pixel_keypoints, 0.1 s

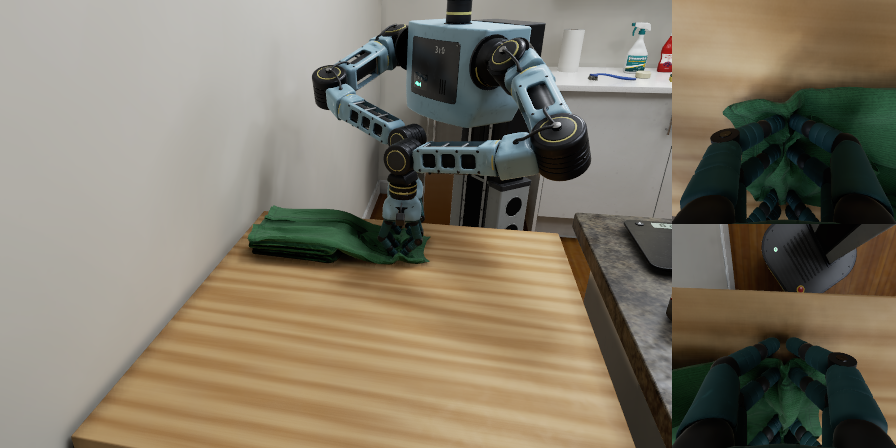R 168 7 1288, 2 91 42, 98 6 -16, 5, tips 18 -12 131, 19 10 130, -19 12 130, -19 -12 130. L 147 58 1184, 2 90 44, -99 -6 16, 1, tips 19 11 128, 19 -6 127, -19 -10 128, -19 9 128. Base. Camera 1425, -2 -90 -43

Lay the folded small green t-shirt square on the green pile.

R567436501561504501568504502t500505500i500497500m500504501r500502501 L563466501558538501565539502t500488495i500517491m500523488r500479489 B500500500
